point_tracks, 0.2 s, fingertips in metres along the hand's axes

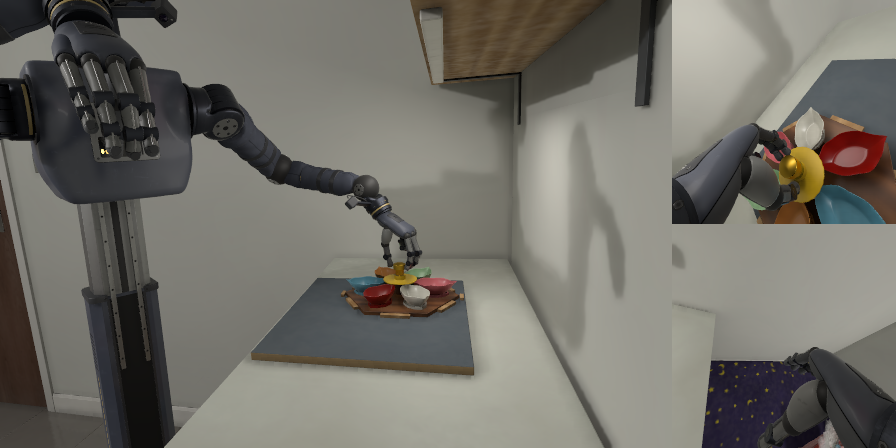R -221 -82 456, 5 98 17, 63 10 -77, 96, tips 15 -12 123, 21 106 124, 4 106 125, -13 107 122, -28 104 102. L 167 103 1127, 5 98 17, -81 -6 58, 38, tips 15 -20 124, 24 -73 125, 7 -73 125, -10 -40 66, -21 -39 59. Base. Camera 1250, -6 -98 -19
0: (111.4, 25.9, 0.436)
1: (114.6, 147.6, 0.501)
2: (143.5, 143.3, 0.412)
3 thumb: (0.015, -0.012, 0.123)
4 index: (0.021, 0.106, 0.124)
5 middle: (0.004, 0.106, 0.125)
6 ring: (-0.013, 0.107, 0.122)
7 little: (-0.028, 0.104, 0.102)
10: (397.2, 217.3, 1.106)
11: (388.6, 261.0, 1.144)
12: (408.5, 263.6, 1.110)
13 thumb: (0.015, -0.020, 0.124)
14 index: (0.024, -0.073, 0.125)
15 middle: (0.007, -0.073, 0.125)
16 ring: (-0.010, -0.040, 0.066)
17 little: (-0.021, -0.039, 0.059)
base: (0.000, 0.000, 0.000)

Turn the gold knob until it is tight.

0: (110.7, 26.0, 0.435)
1: (114.2, 147.8, 0.501)
2: (142.9, 143.7, 0.411)
10: (397.6, 217.1, 1.105)
11: (387.9, 261.9, 1.134)
12: (410.1, 262.2, 1.120)
